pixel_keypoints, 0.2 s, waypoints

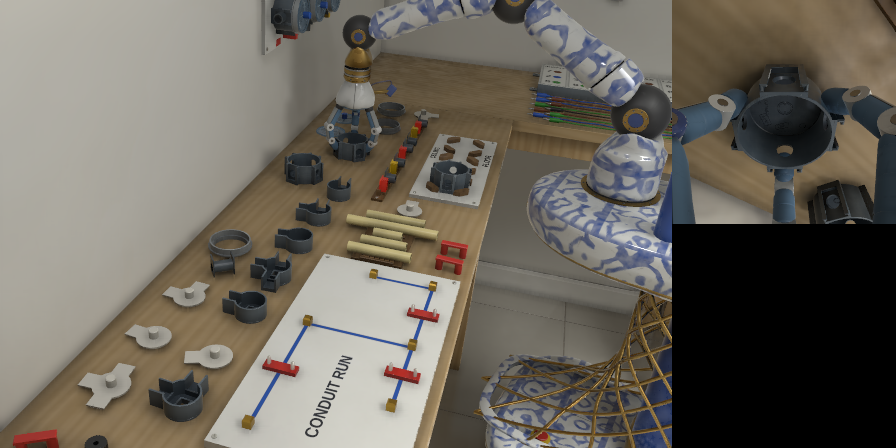R 39 -191 1622, -5 87 49, -10 48 -87, 65, tips 0 -39 146, 35 20 146, -37 21 146. Base. Camera 655, 5 -87 -49

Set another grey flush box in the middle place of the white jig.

R519292495517359492515375500t500517495i480489493m522487493
